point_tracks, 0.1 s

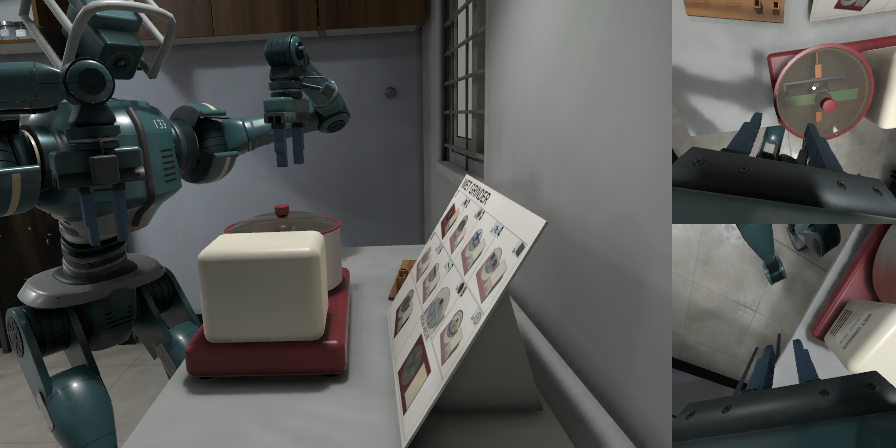R -324 15 737, 5 98 22, 80 -17 58, 26. L -92 -130 1048, 4 98 19, -39 19 -90, 60. Base. Camera 379, -5 -98 -20
0: (94.7, 148.5, 0.711)
1: (89.7, 236.5, 0.724)
2: (123.8, 230.7, 0.751)
10: (286.0, 97.6, 1.026)
11: (280.0, 160.2, 1.013)
12: (298.6, 157.1, 1.084)
base: (0.000, 0.000, 0.000)

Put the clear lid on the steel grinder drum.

done
